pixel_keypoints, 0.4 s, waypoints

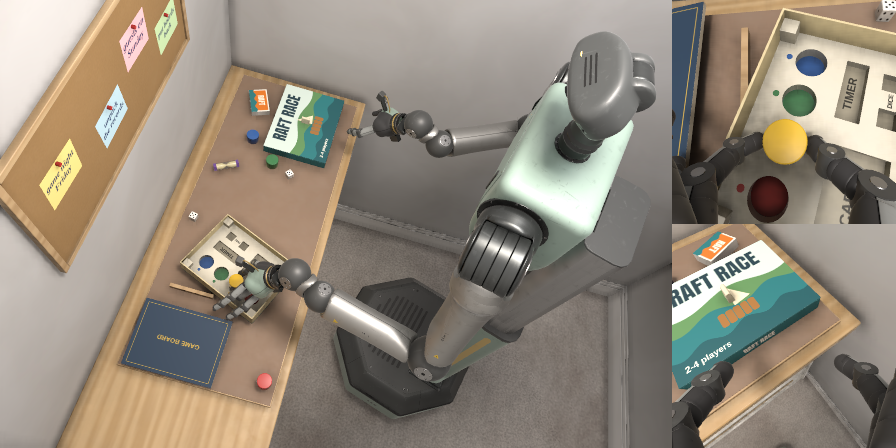R 87 -310 1611, -58 -18 79, 71 -58 39, 90, tips 0 -55 145, 23 101 131, 0 53 147, -23 101 131. L -259 153 1397, -70 15 70, 35 -78 52, 34, tips 0 27 145, 23 -93 136, 0 -24 147, -23 -93 137. Base. Camera 1408, 14 -44 -89

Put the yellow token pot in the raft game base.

R553349500514362499541333501t500500500i500502498m500500500r500502498 L429580502406576499399595505t500496499i500500500m500505498r500500500
